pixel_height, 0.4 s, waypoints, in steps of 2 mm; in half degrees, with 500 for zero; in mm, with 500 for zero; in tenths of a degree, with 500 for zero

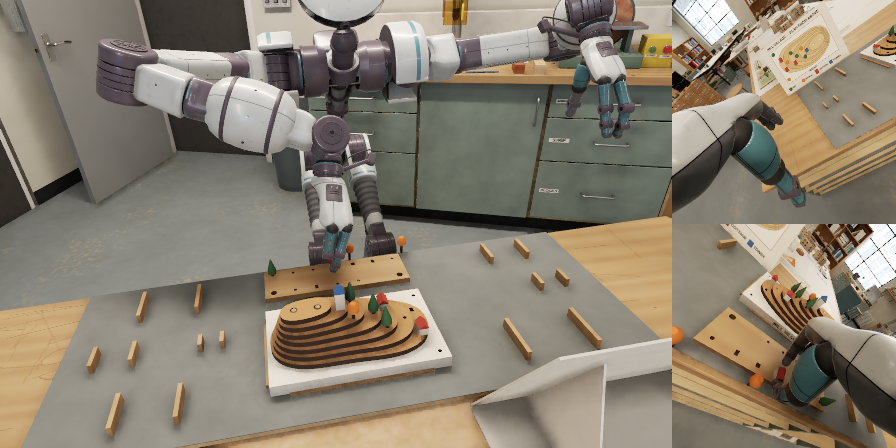R -39 563 811, -17 98 -2, 10 -1 -99, 21, tips 21 29 153, 23 87 154, 9 54 93. L 544 352 990, 0 100 0, -15 0 99, 119, tips 21 14 152, 30 -130 154, 6 -130 154. Base. Camera 1393, -3 51 86, 100 6 0

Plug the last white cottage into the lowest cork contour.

R331255415500500500493t500506500i500496500m500500500 L589118521500500500500 B500500500
